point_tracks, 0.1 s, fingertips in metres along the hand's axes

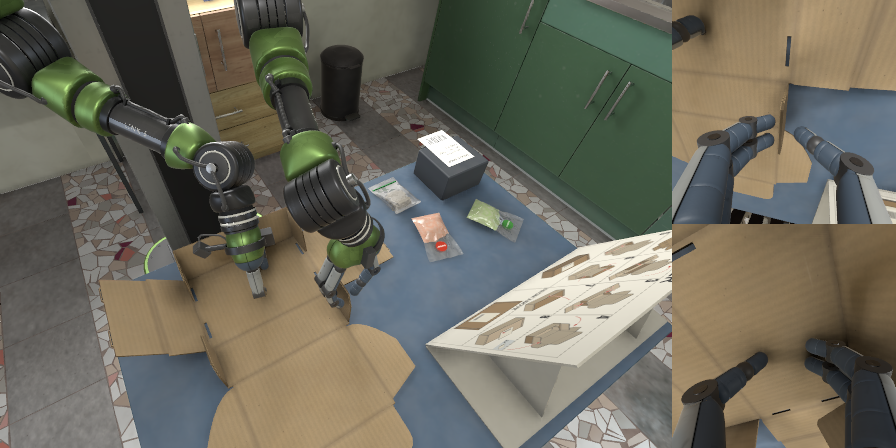R -143 102 721, 5 62 78, -24 -75 61, 40, tips 0 -26 143, 12 31 144, -12 30 146. L 17 117 660, -12 76 64, 86 -25 45, 20, tips 0 20 145, 12 -18 146, -12 -18 147. Base. Camera 640, 3 -64 -77
0: (244.2, 239.8, 0.627)
1: (260.9, 290.9, 0.703)
2: (257.0, 264.3, 0.739)
3 thumb: (0.000, -0.026, 0.143)
4 index: (0.012, 0.031, 0.144)
5 middle: (-0.012, 0.030, 0.146)
10: (355.1, 240.1, 0.583)
11: (354.5, 287.3, 0.669)
12: (334.7, 295.0, 0.651)
13 thumb: (0.000, 0.020, 0.145)
14 index: (0.012, -0.018, 0.146)
15 middle: (-0.012, -0.018, 0.147)
base: (0.000, 0.000, 0.000)

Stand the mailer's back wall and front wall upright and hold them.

0: (243.9, 244.2, 0.637)
1: (261.0, 296.4, 0.709)
2: (256.8, 266.2, 0.751)
3 thumb: (0.000, -0.033, 0.145)
4 index: (0.012, 0.033, 0.147)
5 middle: (-0.012, 0.032, 0.146)
10: (355.7, 241.0, 0.583)
11: (353.2, 288.7, 0.668)
12: (337.0, 295.0, 0.653)
13 thumb: (0.000, 0.015, 0.145)
14 index: (0.012, -0.014, 0.146)
15 middle: (-0.012, -0.013, 0.147)
